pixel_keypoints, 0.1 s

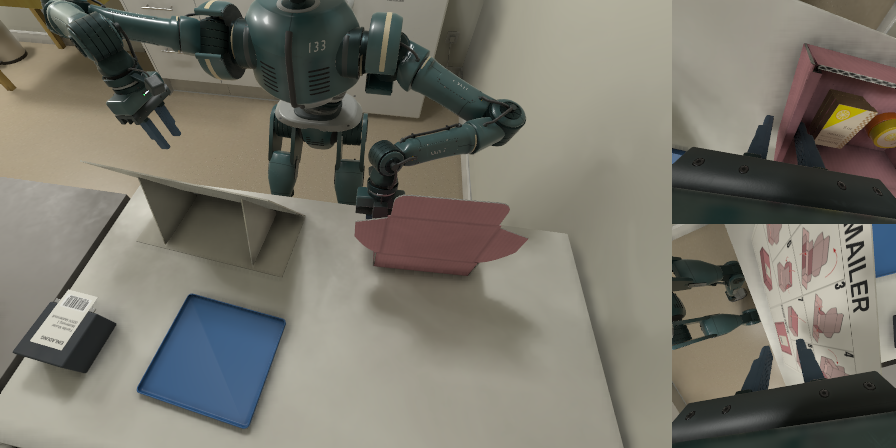R -370 -192 703, 18 60 78, -27 79 -54, 34. L 101 23 804, -2 78 62, 99 9 -8, 30. Base. Camera 738, -1 -55 -83

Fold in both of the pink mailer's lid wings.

R297294500340358500326381500 L545452498551513499528509499 B500500500
